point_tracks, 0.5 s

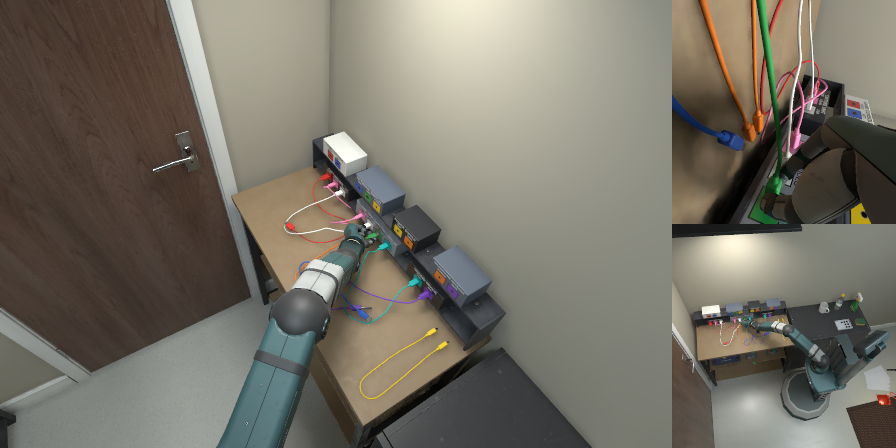R 110 38 1173, 72 2 69, -49 -68 54, 3, tips 17 33 124, 16 58 125, 7 45 63. Base. Camera 977, 3 -65 -76
0: (342.8, 234.8, 1.090)
1: (371.7, 237.5, 1.167)
2: (367.7, 232.3, 1.179)
3: (0.017, 0.033, 0.124)
4: (0.016, 0.058, 0.125)
5: (0.007, 0.045, 0.063)
base: (0.000, 0.000, 0.000)

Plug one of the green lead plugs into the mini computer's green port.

0: (344.4, 234.1, 1.092)
1: (372.8, 236.5, 1.170)
2: (369.3, 232.0, 1.180)
3: (0.019, 0.054, 0.117)
4: (0.020, 0.039, 0.117)
